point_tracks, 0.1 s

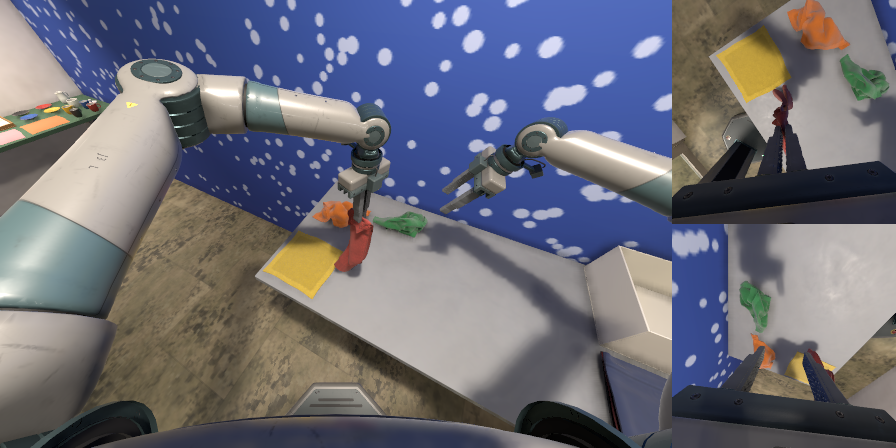R 340 -75 686, -33 41 85, -33 80 -51, 70. L 68 -23 641, 0 66 75, 77 -48 42, 6. Base. Head 0 49. Camera 839, 0 -66 -75
0: (480.6, 175.6, 0.584)
1: (446.9, 188.0, 0.709)
2: (444.7, 209.8, 0.663)
10: (362.6, 181.6, 0.551)
11: (362.2, 213.0, 0.646)
12: (355.5, 217.3, 0.635)
base: (0.000, 0.000, 0.000)
head: (0.001, 0.849)

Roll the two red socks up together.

0: (480.5, 175.6, 0.584)
1: (446.9, 188.0, 0.709)
2: (444.7, 209.9, 0.663)
10: (363.8, 164.2, 0.532)
11: (362.9, 199.0, 0.628)
12: (356.6, 203.3, 0.616)
